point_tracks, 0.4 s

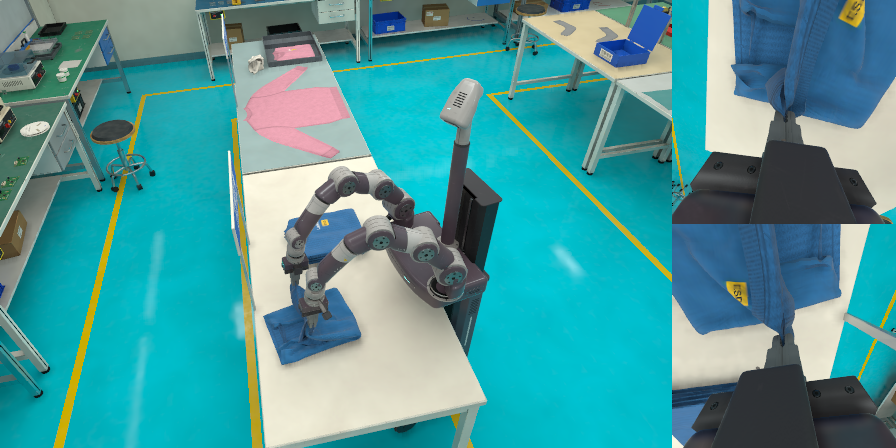R -163 226 1874, -7 78 62, -93 18 -33, 4. L -87 357 1712, -9 78 62, 93 -17 34, 4. Base. Camera 1536, -4 -75 -66
0: (294.2, 257.9, 1.800)
1: (296.7, 279.5, 1.878)
2: (290.8, 280.8, 1.870)
10: (312.8, 299.4, 1.637)
11: (314.0, 321.0, 1.716)
12: (307.8, 322.6, 1.708)
base: (0.000, 0.000, 0.000)

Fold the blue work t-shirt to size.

0: (286.4, 271.3, 1.805)
1: (288.4, 292.4, 1.883)
2: (283.5, 293.5, 1.876)
10: (303.8, 313.9, 1.642)
11: (304.7, 335.0, 1.721)
12: (299.4, 336.3, 1.714)
